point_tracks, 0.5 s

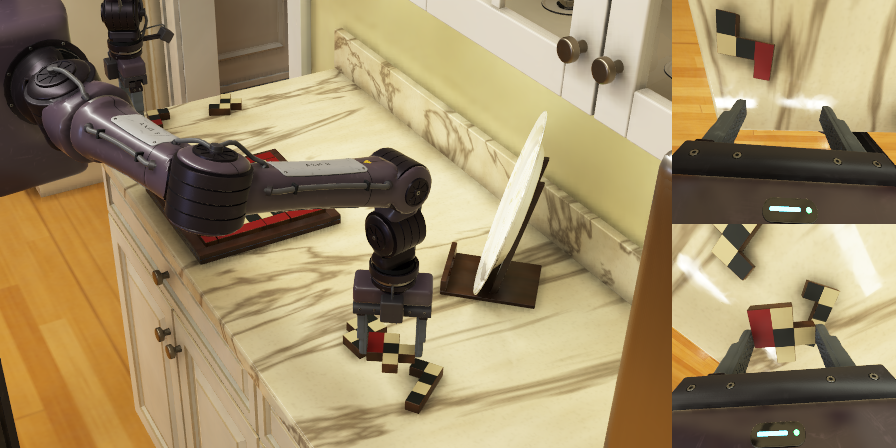R 81 179 1564, 0 83 55, 100 5 -8, 70. L -420 -240 2193, 0 83 55, 42 50 -76, 86. Base. Camera 1096, 0 -83 -55
0: (392.6, 279.0, 1.498)
1: (359.7, 342.7, 1.568)
2: (420.8, 346.3, 1.561)
10: (125.5, 53.0, 2.127)
11: (138.7, 117.6, 2.153)
12: (124.7, 96.1, 2.233)
base: (0.000, 0.000, 0.000)

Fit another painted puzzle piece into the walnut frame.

0: (392.5, 279.0, 1.497)
1: (363.3, 342.9, 1.567)
2: (417.1, 346.1, 1.561)
10: (125.4, 52.9, 2.127)
11: (138.6, 117.5, 2.153)
12: (124.6, 96.1, 2.233)
base: (0.022, 0.083, -0.079)
